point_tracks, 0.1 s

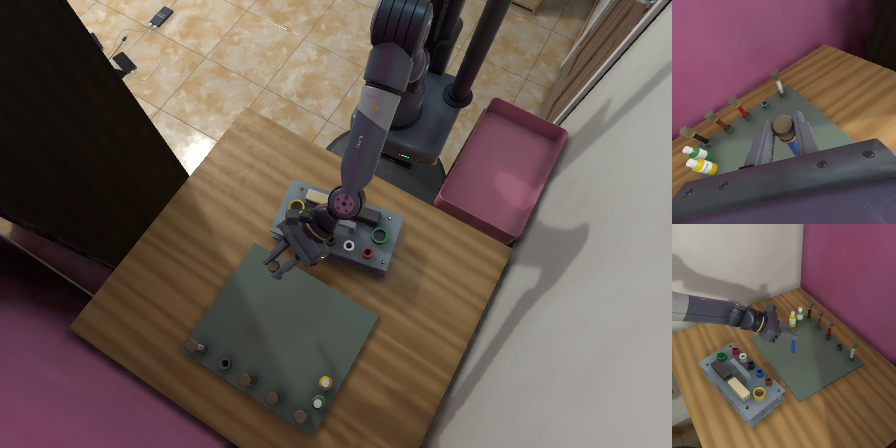R -137 94 929, -71 64 29, -57 -77 28, 26. Base. Camera 1116, 1 -34 -94
0: (310.9, 231.4, 0.894)
1: (278.4, 274.4, 0.923)
2: (267.1, 257.5, 0.936)
base: (0.000, 0.000, 0.000)

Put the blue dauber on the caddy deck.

0: (325.4, 210.9, 0.904)
1: (292.0, 252.7, 0.934)
2: (282.2, 238.3, 0.946)
